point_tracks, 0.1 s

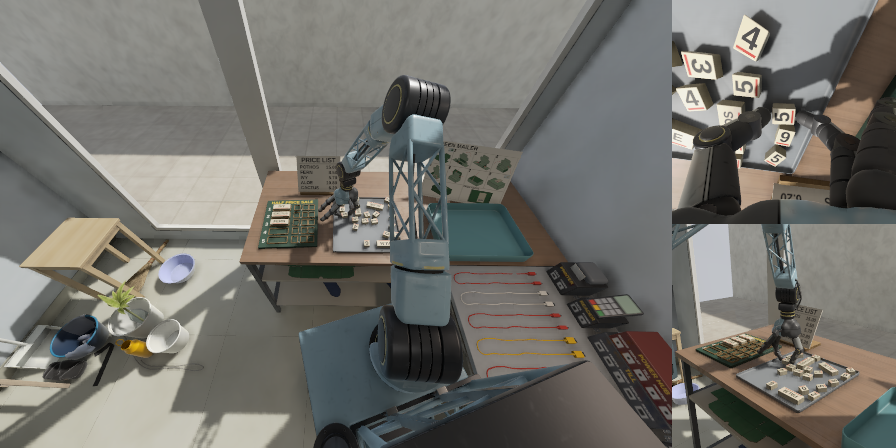R 44 -58 1167, -3 63 78, -98 13 -14, 34, tips 0 -30 176, 30 120 162, 0 27 178, -30 122 158. Camera 908, 0 -62 -78
0: (345.0, 195.2, 1.074)
1: (348.6, 211.2, 1.171)
2: (338.4, 212.5, 1.163)
3: (0.000, -0.030, 0.176)
4: (0.030, 0.120, 0.162)
5: (0.000, 0.027, 0.178)
6: (-0.030, 0.122, 0.158)

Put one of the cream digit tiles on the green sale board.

0: (345.0, 195.2, 1.074)
1: (348.2, 211.3, 1.170)
2: (338.9, 212.4, 1.163)
3: (0.000, -0.026, 0.176)
4: (0.030, 0.125, 0.157)
5: (0.000, 0.024, 0.178)
6: (-0.030, 0.125, 0.157)
